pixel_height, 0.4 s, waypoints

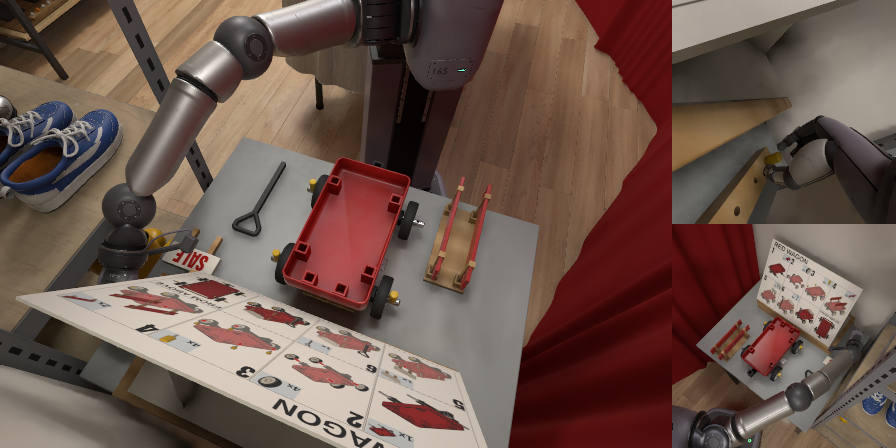R -326 612 170, -16 95 -27, -10 -29 -95, 14, tips 12 20 104, 13 58 106, 6 37 62, -9 34 55. Base. Camera 653, 0 86 51, 100 0 0

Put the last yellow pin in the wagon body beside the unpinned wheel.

R129331041501499499490t500506500i501491500m500499499r500500500 B500500500
